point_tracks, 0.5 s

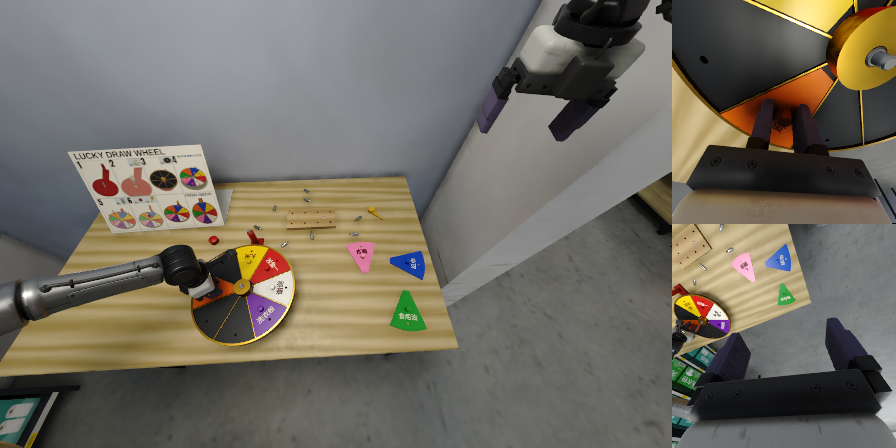R 276 -149 330, 0 56 83, 98 15 -10, 94. L -372 194 678, 0 56 83, 53 70 -47, 27. Base. Head 11 56. Camera 737, 0 -56 -83
0: (603.6, 12.9, 0.230)
1: (481.6, 117.7, 0.335)
2: (564.4, 126.0, 0.324)
10: (191.0, 272.3, 0.578)
11: (214.2, 293.9, 0.667)
12: (210.0, 280.9, 0.689)
base: (0.000, 0.000, 0.000)
head: (0.185, 0.981)

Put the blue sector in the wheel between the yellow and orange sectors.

0: (603.9, 12.5, 0.230)
1: (481.7, 117.6, 0.335)
2: (564.6, 125.8, 0.324)
10: (189.5, 271.3, 0.570)
11: (213.5, 294.3, 0.657)
12: (208.7, 279.2, 0.683)
